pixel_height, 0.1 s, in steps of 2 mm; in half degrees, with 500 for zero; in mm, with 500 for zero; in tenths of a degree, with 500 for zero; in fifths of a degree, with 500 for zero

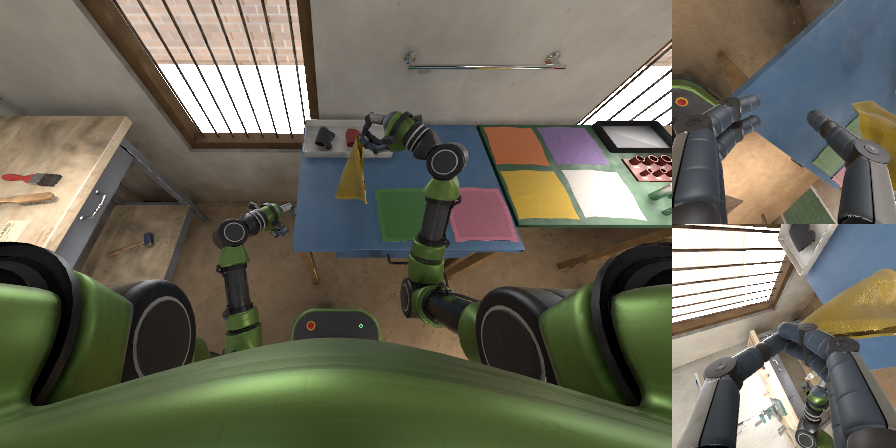R 80 436 496, -58 57 58, 40 82 -41, 0, tips 0 -6 142, 12 3 144, -12 8 145. L -168 698 366, 30 88 36, 57 -47 68, 47, tips 0 32 145, 12 -32 146, -12 -31 146. Base. Head 0 63. Camera 1575, 0 89 45, 100 0 0

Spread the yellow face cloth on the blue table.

R362131570t500506498i500498499m500492497 L290217441505502505501t500500500i500500500m500500500 B500500500 E501500
